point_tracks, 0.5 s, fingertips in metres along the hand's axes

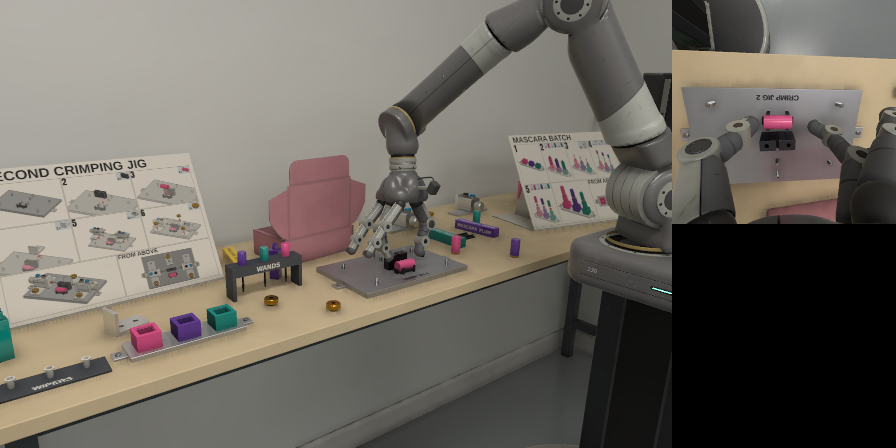R 152 57 1174, 3 100 9, -83 8 -55, 66, tips 0 -46 175, 30 122 159, 0 43 178, -30 122 159. Base. Camera 1283, 0 -96 -27
0: (402.3, 194.5, 1.162)
1: (417.6, 246.5, 1.197)
2: (388.3, 250.4, 1.150)
3 thumb: (0.000, -0.046, 0.175)
4 index: (0.030, 0.122, 0.159)
5 middle: (0.000, 0.043, 0.178)
6 ring: (-0.030, 0.122, 0.159)
base: (0.000, 0.000, 0.000)

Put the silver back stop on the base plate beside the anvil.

0: (389.5, 187.0, 1.146)
1: (413.1, 240.9, 1.144)
2: (376.8, 242.6, 1.113)
3 thumb: (0.000, -0.047, 0.176)
4 index: (0.030, 0.125, 0.157)
5 middle: (0.000, 0.044, 0.177)
6 ring: (-0.030, 0.124, 0.158)
